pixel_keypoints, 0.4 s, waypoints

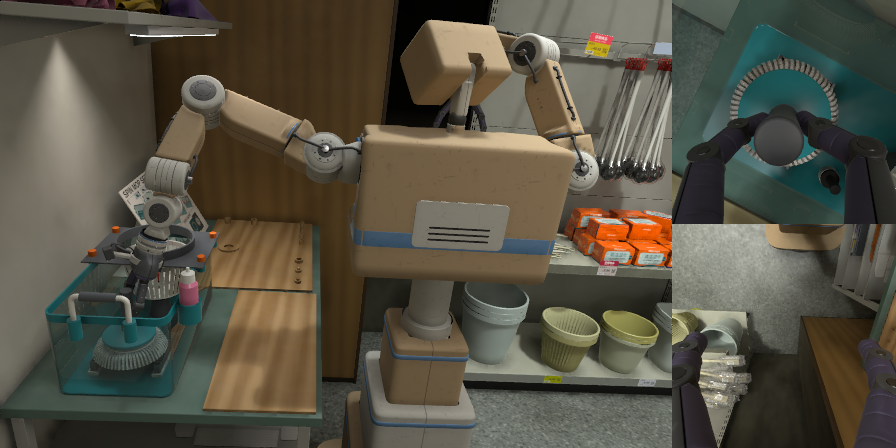R 363 -275 1420, -7 93 36, -100 -5 -6, 126, tips 0 -74 146, 0 74 147. L -442 187 1021, -37 92 15, -53 -34 77, 18, tips 0 16 145, 0 -18 146. Base. Camera 711, 7 -93 -37

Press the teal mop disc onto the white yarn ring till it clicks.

R628298500645362500597358500 L310561504292632498294640509t500472485i500540476 B500500500
